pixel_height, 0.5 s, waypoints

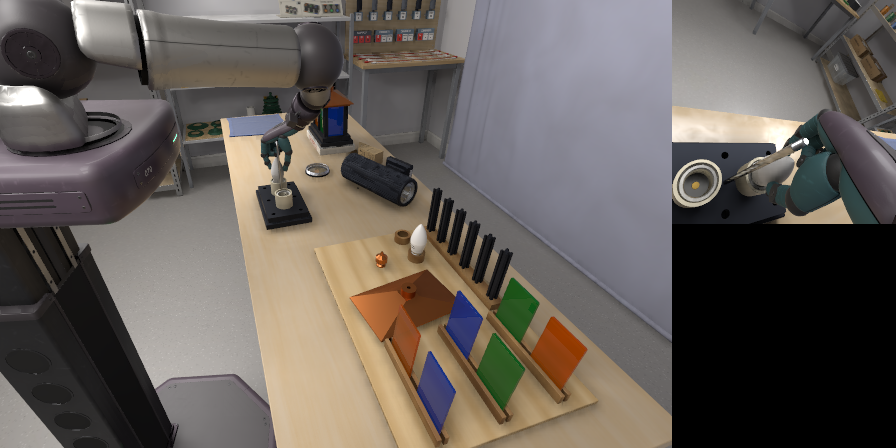R -166 460 965, -1 100 0, -97 -1 26, 18, tips 14 24 124, 15 67 125, 7 45 70, -10 42 62, -21 40 56. Base. Camera 578, 0 56 83, 100 -1 0

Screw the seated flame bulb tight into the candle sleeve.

R276165118500500500498t483503500i517498500m500500499r500500500l501500499 B500500500
